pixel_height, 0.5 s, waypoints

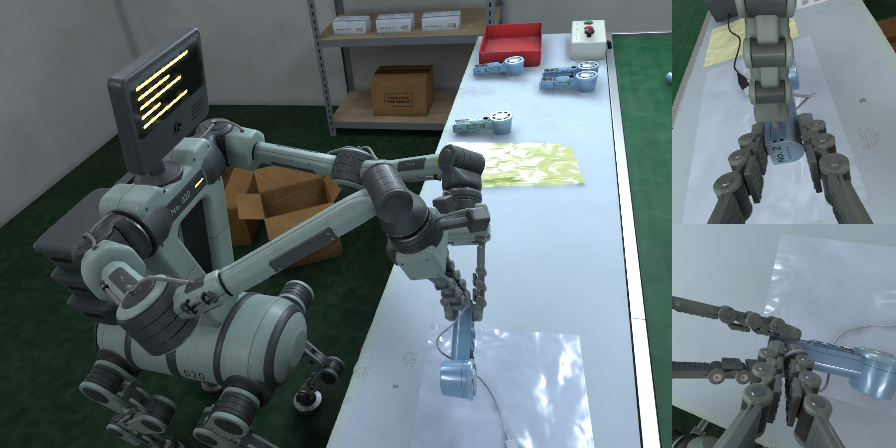R 95 601 601, 36 92 15, -22 24 -95, 3. L 103 641 616, -14 57 -81, -96 11 25, 28. Camera 745, -9 59 80, 99 15 0

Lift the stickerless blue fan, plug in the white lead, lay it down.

R455289158497500500497 L460302117496501500472
